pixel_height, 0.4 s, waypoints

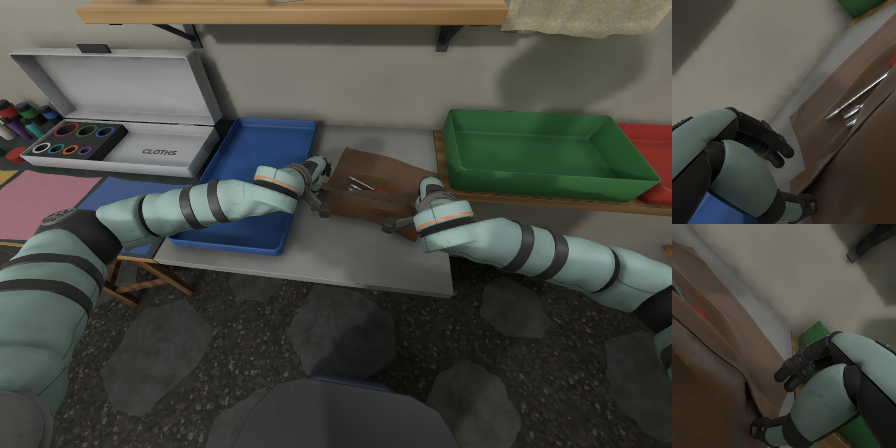R 171 429 334, 9 94 33, 24 -34 91, 38, tips 13 14 105, 17 65 105, 3 65 105. L -49 431 405, 11 94 33, -31 34 -89, 37, tips 12 -15 105, 18 -64 105, 4 -64 105. Base. Head 9 41. Camera 455, -3 83 55, 100 4 0

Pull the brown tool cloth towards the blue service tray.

R420200025500500500500t500500500i500500500m501500500 L323180023499499500501t500500500i500500500m500501500 B500500500 E499500
